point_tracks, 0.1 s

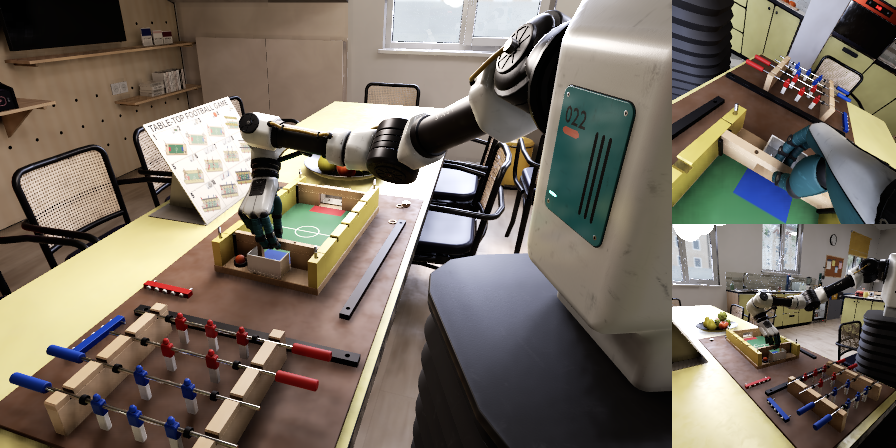R -131 37 943, 21 90 39, -32 44 -84, 8, tips 15 36 125, 24 59 125, 7 58 125, -10 43 56, -22 41 51. Base. Camera 1286, 0 -90 -45
0: (259.3, 188.7, 0.896)
1: (277.4, 237.1, 0.954)
2: (271.8, 243.2, 0.931)
3: (0.015, 0.036, 0.125)
4: (0.024, 0.059, 0.125)
5: (0.007, 0.058, 0.125)
6: (-0.010, 0.043, 0.056)
7: (-0.022, 0.041, 0.051)
base: (0.000, 0.000, 0.000)

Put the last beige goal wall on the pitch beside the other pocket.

0: (259.3, 189.0, 0.896)
1: (277.2, 237.4, 0.955)
2: (271.8, 243.3, 0.932)
3: (0.015, 0.035, 0.125)
6: (-0.011, 0.044, 0.055)
7: (-0.021, 0.041, 0.051)
